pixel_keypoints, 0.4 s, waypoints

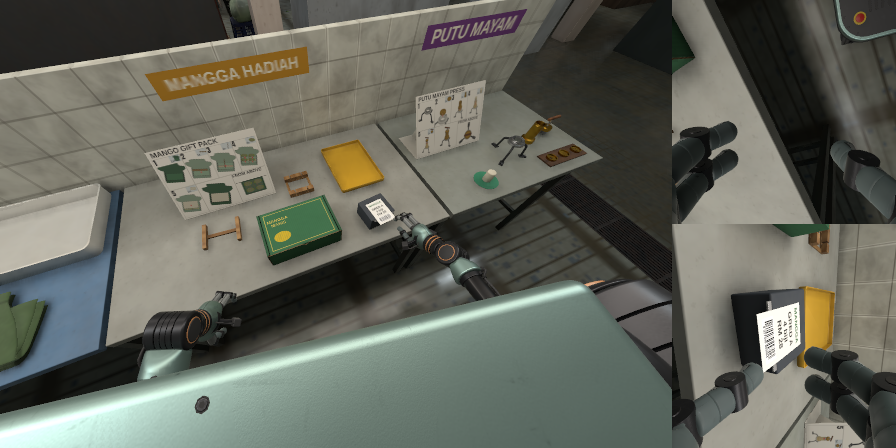R 239 0 835, -40 -39 83, -23 -83 -50, 30, tips 0 -24 146, 12 23 147, -12 23 147. L -317 262 646, -6 26 96, -10 96 -27, 69, tips 0 44 145, 12 -42 146, -12 -42 146. Base. Head -12 58. Camera 854, 0 -53 -85

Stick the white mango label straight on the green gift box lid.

R575517587555507579554488575t500500500i500500500m500500500 L369643500385662498393608502t500500500i500500500m500500500 B500500500
